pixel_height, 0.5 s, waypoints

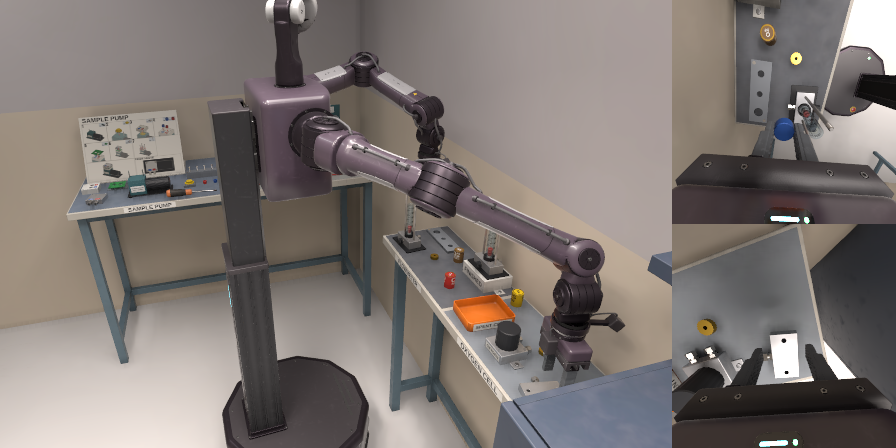R 441 754 739, 0 100 0, 6 0 -100, 60. L 276 640 1404, 1 100 0, -95 1 -32, 27. Base. Camera 805, -1 46 89, 100 2 0

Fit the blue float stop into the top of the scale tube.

R555376051 L411188199500498501496 B500500500
